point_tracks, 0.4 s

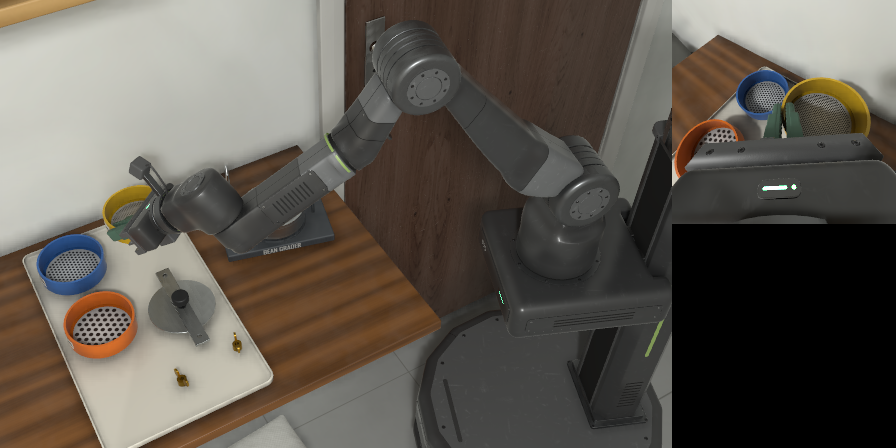R -357 11 1438, -75 21 63, 35 -68 65, 6. Base. Camera 1140, -1 -69 -73
0: (163.4, 213.8, 1.363)
1: (113.5, 235.2, 1.429)
2: (121.6, 224.4, 1.446)
base: (0.000, 0.000, 0.000)

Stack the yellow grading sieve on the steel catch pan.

0: (165.5, 207.2, 1.352)
1: (116.4, 227.1, 1.422)
2: (122.8, 218.6, 1.435)
